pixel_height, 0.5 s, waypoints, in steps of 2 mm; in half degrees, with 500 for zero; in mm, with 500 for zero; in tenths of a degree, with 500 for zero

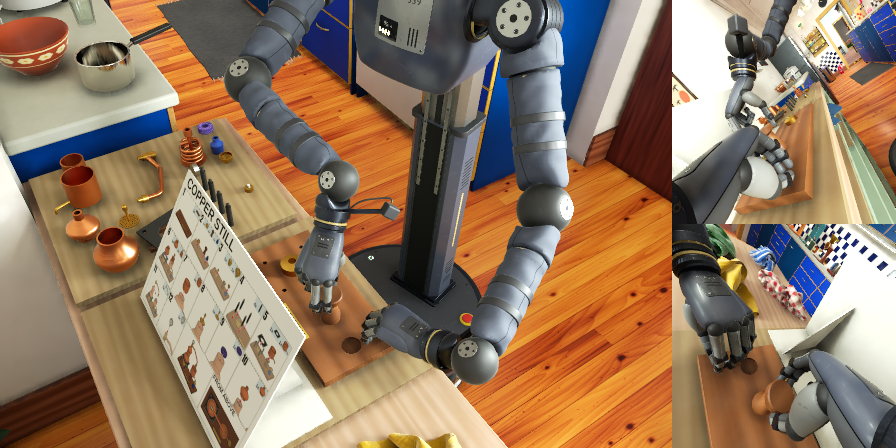R -16 865 695, 1 100 0, -33 0 -94, 38, tips 12 17 124, 24 70 126, 6 69 125, -10 42 57, -22 41 52. L 85 915 649, -38 87 33, 65 50 -58, 1, tips 16 -41 123, 21 -56 125, 4 -56 126, -12 -57 122, -27 -59 109. Base. Camera 1758, 0 70 72, 100 0 0

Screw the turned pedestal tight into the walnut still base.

R329297446501560500485t509538488i497479494m499483493r500500500l500500500 L381335415501500499525t498525504m500500500r500500500l500500500
